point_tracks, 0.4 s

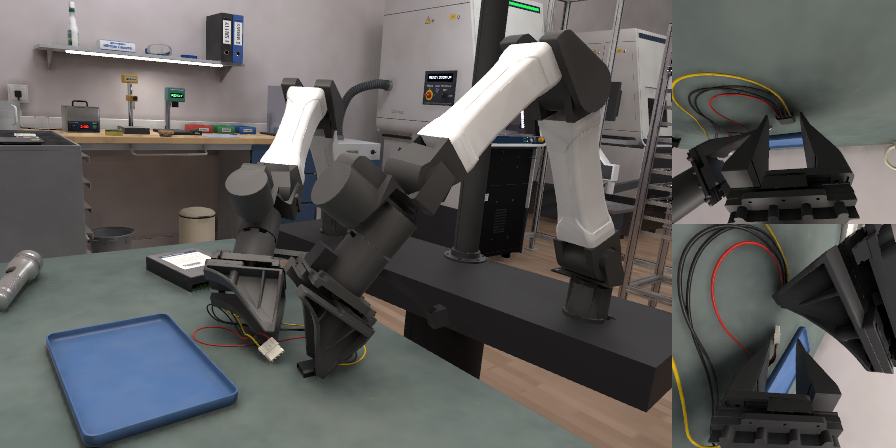R -80 134 648, -7 73 -68, 4 -68 -74, 34. L -19 161 623, -63 78 4, 28 28 -92, 42. Camera 312, 6 -97 -23
0: (283.9, 255.7, 0.729)
1: (271.6, 341.8, 0.668)
2: (269.2, 319.0, 0.628)
10: (383.0, 280.1, 0.618)
11: (326.4, 371.9, 0.595)
12: (313.0, 344.9, 0.652)

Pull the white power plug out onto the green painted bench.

0: (290.6, 256.4, 0.751)
1: (279.4, 340.2, 0.691)
2: (277.2, 318.6, 0.651)
10: (388.3, 270.8, 0.618)
11: (335.1, 364.1, 0.597)
12: (321.0, 337.5, 0.654)
